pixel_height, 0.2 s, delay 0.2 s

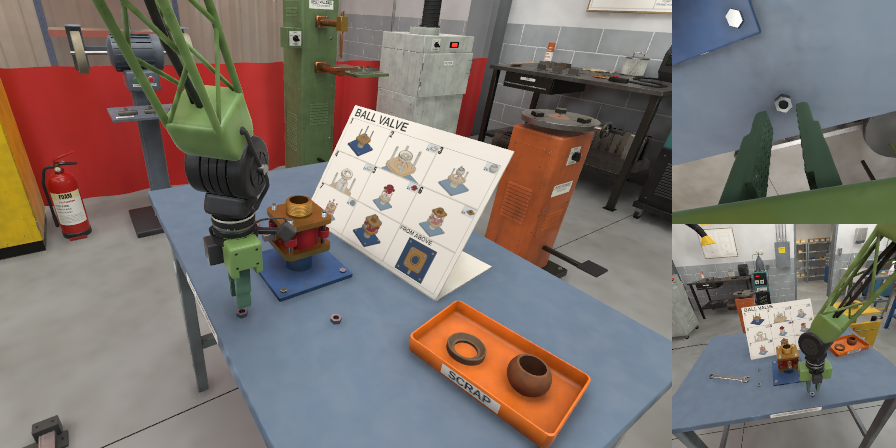R -140 435 516, 0 100 0, 49 0 -87, 25. Base. Camera 466, 2 48 88, 100 -5 0

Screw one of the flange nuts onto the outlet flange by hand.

R242313002 B500500500
